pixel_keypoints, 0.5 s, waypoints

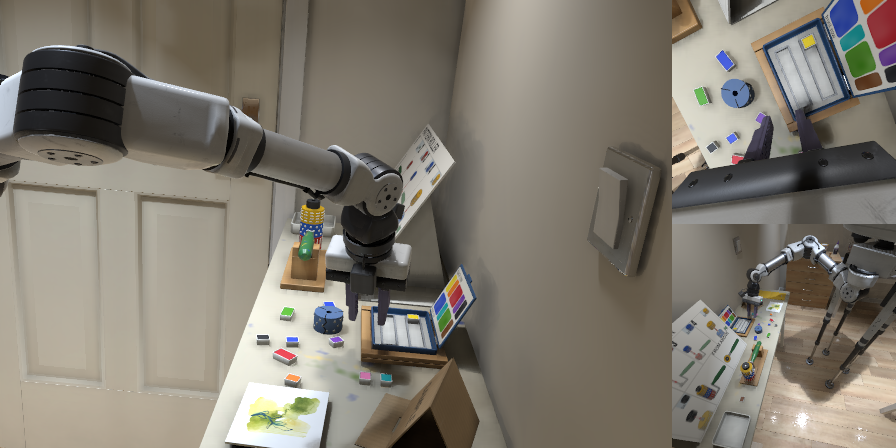R 47 130 912, 2 80 59, 97 13 -20, 32. Base. Camera 464, 9 -95 -31

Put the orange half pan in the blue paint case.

R456588375443684388480697382 B500500500
